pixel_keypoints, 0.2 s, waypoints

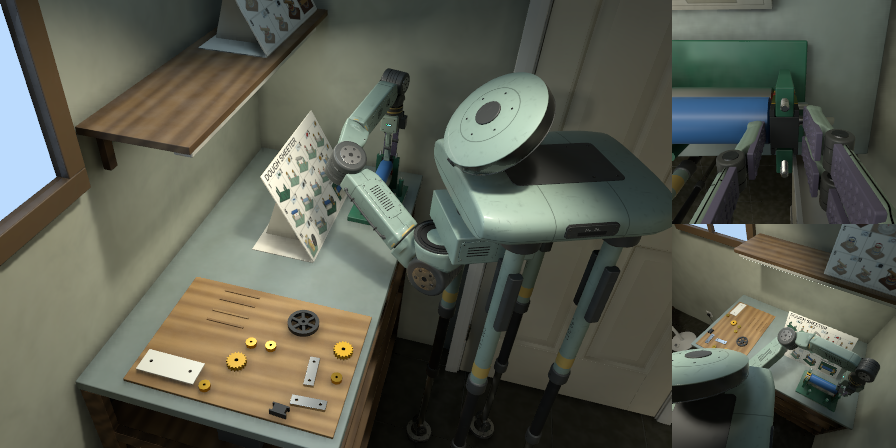R 173 -234 1843, -3 80 60, 30 -57 76, 30. Base. Camera 1082, 3 -79 -61

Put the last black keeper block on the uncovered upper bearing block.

R554343500549399498553386502 B500500500
